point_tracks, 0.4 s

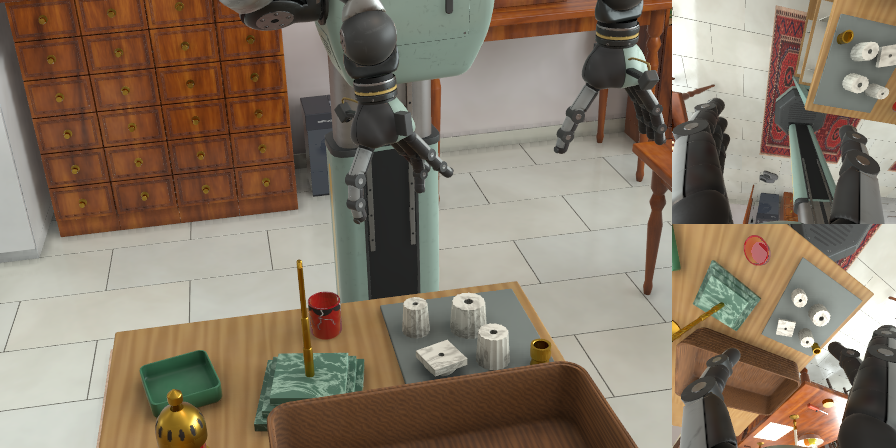R 79 -40 1304, 15 91 38, 74 -36 57, 104, tips 0 -62 146, 23 99 132, 0 60 147, -23 99 132. L 414 -133 1369, 6 88 47, -97 16 -17, 126, tips 0 76 145, 23 -74 147, 0 -74 147, -23 -74 147. Base. Camera 849, -6 -88 -47
0: (378.4, 115.8, 1.259)
1: (358.1, 210.1, 1.269)
2: (419.0, 181.1, 1.339)
3: (0.000, -0.062, 0.146)
4: (0.023, 0.099, 0.132)
5: (0.000, 0.060, 0.147)
6: (-0.023, 0.099, 0.132)
10: (613.8, 59.1, 1.313)
11: (562.5, 142.3, 1.357)
12: (650.8, 128.5, 1.382)
13: (0.000, 0.076, 0.145)
14: (0.023, -0.074, 0.147)
15: (0.000, -0.074, 0.147)
16: (-0.023, -0.074, 0.147)
base: (0.000, 0.000, 0.000)

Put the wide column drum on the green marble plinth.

0: (383.1, 151.5, 1.286)
1: (396.5, 241.8, 1.288)
2: (416.7, 209.7, 1.371)
3: (0.000, -0.052, 0.145)
4: (0.023, 0.102, 0.129)
5: (0.000, 0.048, 0.146)
6: (-0.023, 0.102, 0.129)
10: (613.7, 59.0, 1.313)
11: (562.3, 142.1, 1.357)
12: (650.7, 128.4, 1.382)
